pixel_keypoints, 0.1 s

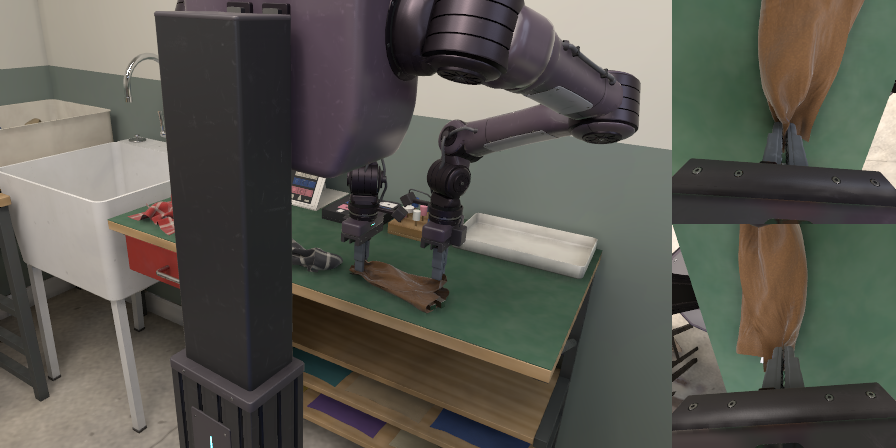R 214 104 1145, -3 92 38, 54 -30 78, 2. L 58 95 1256, -2 92 38, -54 31 -78, 4. Base. Camera 1404, 2 -92 -38

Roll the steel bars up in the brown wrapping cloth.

R606493500599574503601570498 L526488500519565493529554506 B500500500
